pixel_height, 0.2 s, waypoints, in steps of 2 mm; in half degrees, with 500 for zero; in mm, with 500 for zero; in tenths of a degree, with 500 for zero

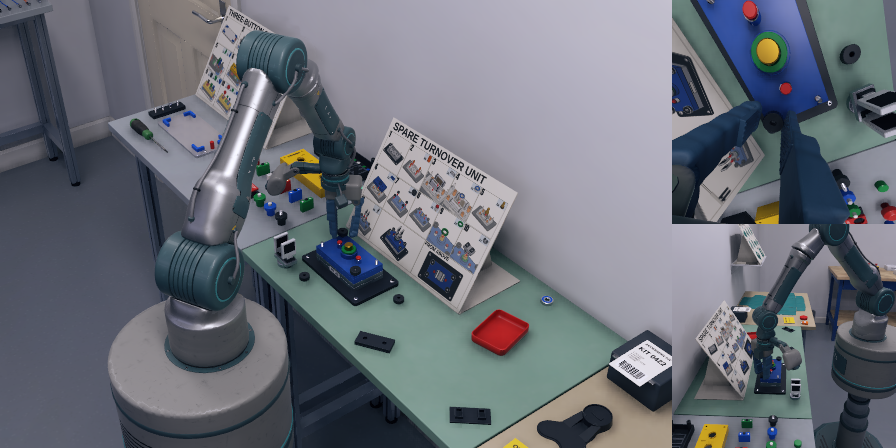R -27 1289 1772, 0 100 -1, -99 0 11, 29. Base. Camera 2218, -1 58 81, 100 2 0

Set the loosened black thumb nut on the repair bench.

R336230464500499500500 B499499500
